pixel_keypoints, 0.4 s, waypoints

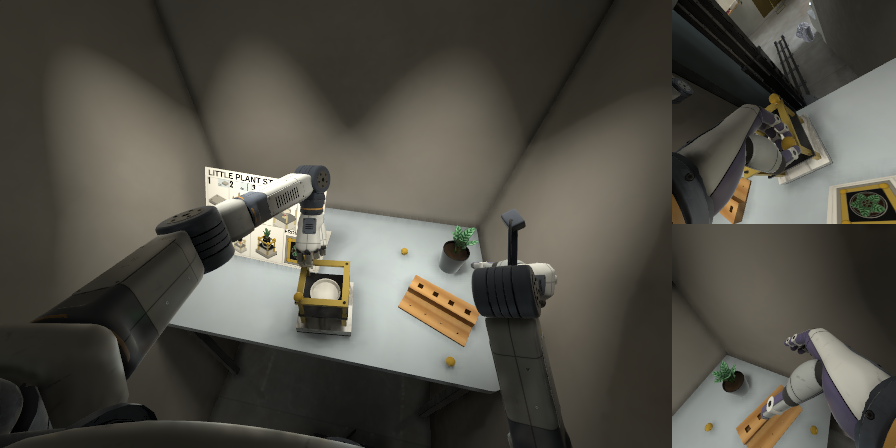R 351 91 570, 6 3 100, 100 8 -7, 96, tips 15 -12 123, 21 106 124, 4 106 125, -13 107 122, -28 104 102. L -80 94 773, 0 66 75, 5 -75 66, 10, tips 27 -35 123, 23 -65 126, 5 -55 124, -9 -42 56, -19 -34 63. Base. Camera 1647, 0 -66 -75

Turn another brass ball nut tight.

R710580499640561499698568500t500500500i500500500r500500500 L467506497471540501470556494t501503500i500497500m500496500r500500500l500499499 B499500500
